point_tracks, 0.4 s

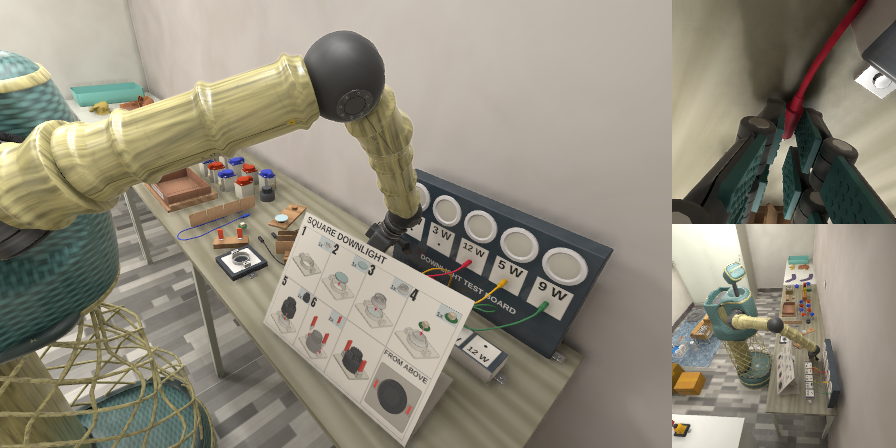R 89 114 1055, -39 63 67, -54 43 -72, 11. Base. Camera 685, 4 -85 -53
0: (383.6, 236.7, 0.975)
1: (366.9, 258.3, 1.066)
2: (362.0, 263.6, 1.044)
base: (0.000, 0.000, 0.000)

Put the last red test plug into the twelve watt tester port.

0: (383.3, 226.4, 0.957)
1: (366.0, 251.2, 1.043)
2: (364.9, 255.8, 1.028)
